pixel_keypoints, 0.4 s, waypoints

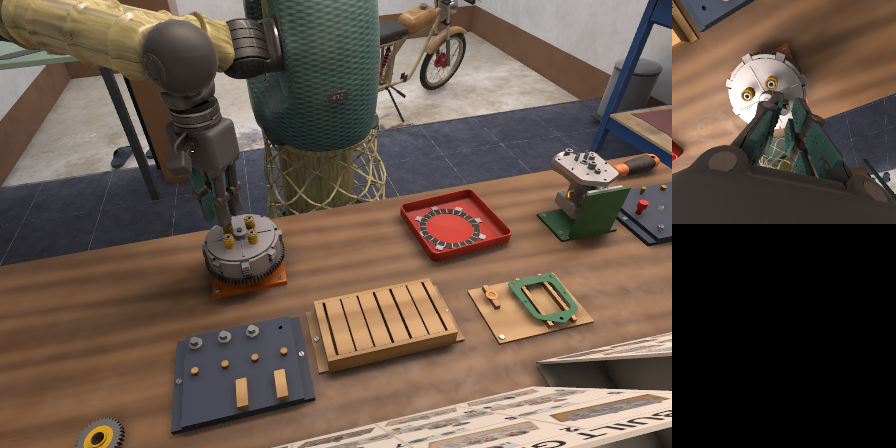R -180 -27 668, 4 75 66, -89 -28 37, 15. Base. Camera 529, -4 -76 -65

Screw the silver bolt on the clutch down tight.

R368381510393480517381480499 B500500500
